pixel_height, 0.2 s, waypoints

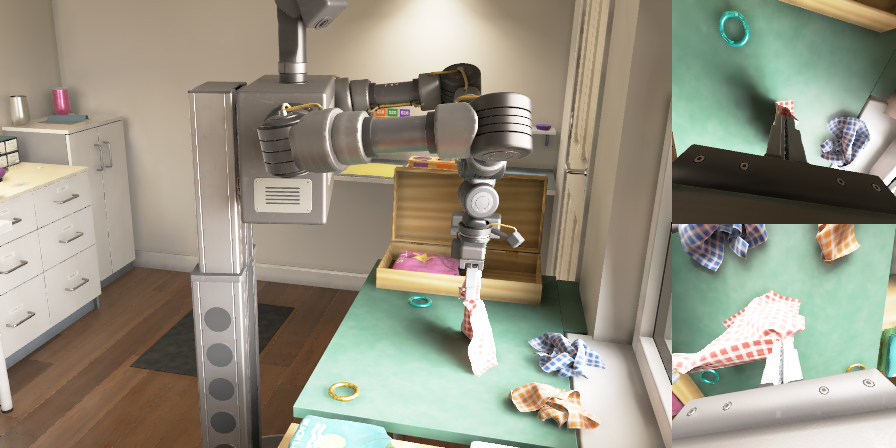R 288 572 1307, 0 100 0, -25 0 -97, 2. L 327 573 1480, 0 100 0, 97 0 -25, 2. Base. Camera 742, 0 31 95, 100 -1 0

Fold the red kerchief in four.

R457301145500500500501 L461270145500500500502 B500500500
